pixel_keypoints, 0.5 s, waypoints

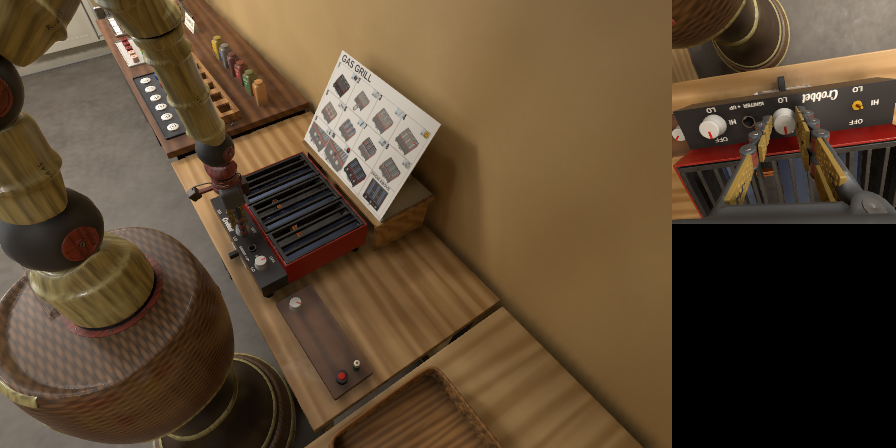R -263 5 1043, 1 62 79, -45 -70 55, 34. Base. Camera 946, 0 -62 -78

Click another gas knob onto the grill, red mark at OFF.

R397466516409515517404499512 B500500500
